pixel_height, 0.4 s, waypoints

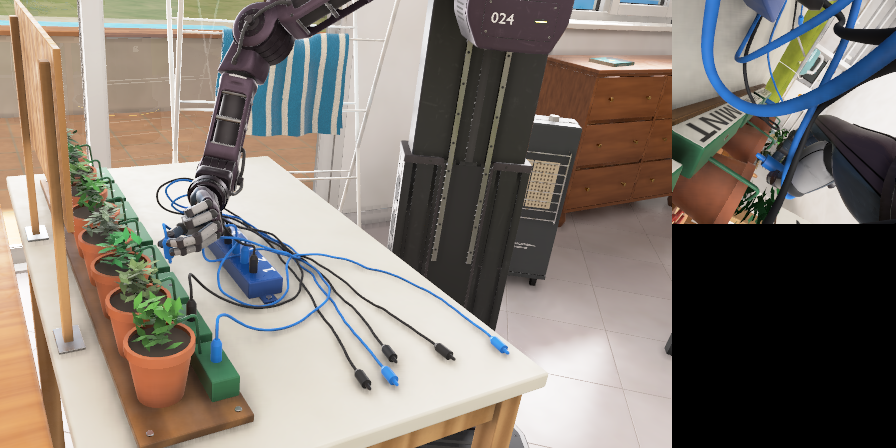R -202 425 848, -63 18 -76, 76 -8 -65, 9, tips 14 28 105, 20 50 105, 5 49 105, -8 36 48, -18 35 44. Base. Camera 536, 4 40 92, 100 -9 0

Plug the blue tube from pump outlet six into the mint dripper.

R169255091500501500491t500511497i499494498m500495498r500500499l500500499 B500500500
